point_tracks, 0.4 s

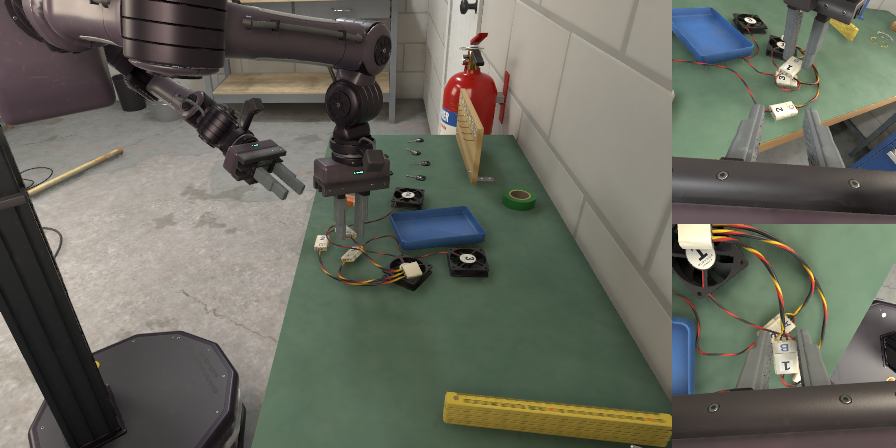R 23 10 806, -2 91 42, -92 15 -36, 22. L -83 -63 892, 71 61 -36, -60 26 -76, 35. Camera 491, -3 -85 -52
0: (351.2, 158.2, 0.756)
1: (360.6, 226.9, 0.814)
2: (337.3, 230.9, 0.799)
10: (246.1, 151.2, 0.935)
11: (278.4, 191.4, 0.872)
12: (298.8, 185.2, 0.913)

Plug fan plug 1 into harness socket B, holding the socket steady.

0: (373.2, 185.7, 0.696)
1: (379.6, 256.9, 0.755)
2: (366.8, 255.4, 0.759)
10: (246.8, 151.3, 0.934)
11: (279.1, 191.5, 0.870)
12: (299.5, 185.4, 0.911)
